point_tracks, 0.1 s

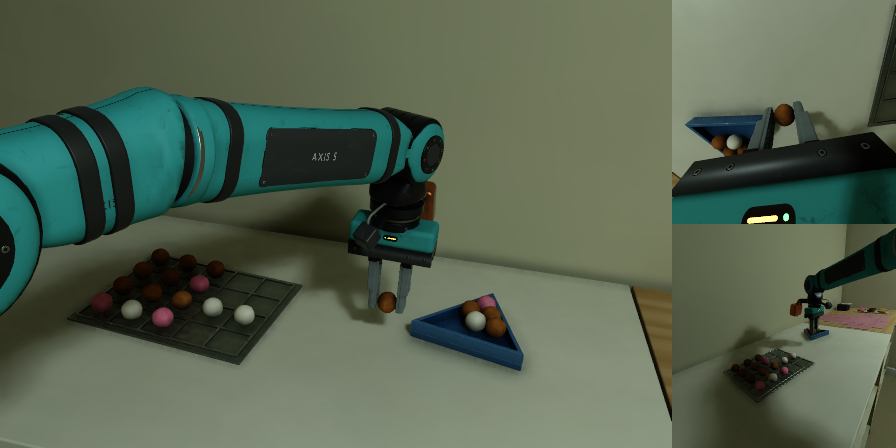R 71 105 923, -5 90 42, -96 -17 24, 27. Camera 558, 5 -91 -42
0: (394.2, 220.4, 0.872)
1: (403.0, 302.4, 0.917)
2: (369.8, 295.9, 0.929)

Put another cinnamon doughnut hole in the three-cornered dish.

0: (450.1, 223.8, 0.872)
1: (456.3, 306.3, 0.915)
2: (423.3, 298.5, 0.930)
